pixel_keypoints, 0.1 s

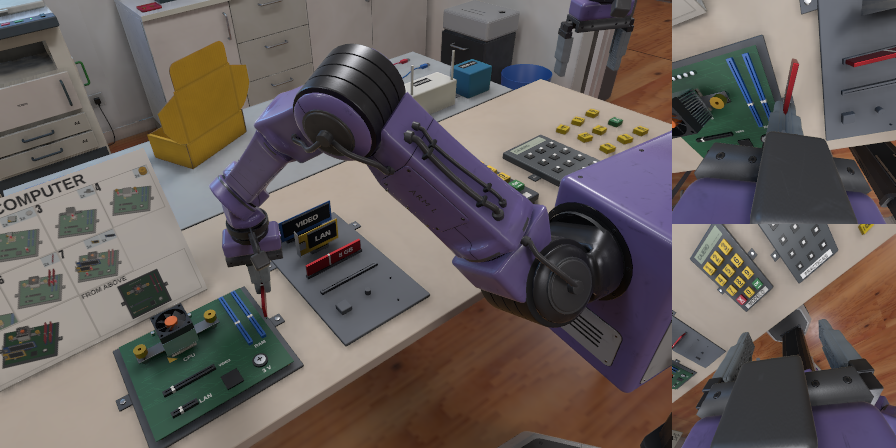R 484 -306 965, 8 78 62, 99 -12 2, 94. L -135 109 916, 8 78 63, 98 -16 7, 5. Base. Camera 718, -8 -78 -62

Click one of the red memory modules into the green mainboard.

R764164500 L397523491415595493404600490
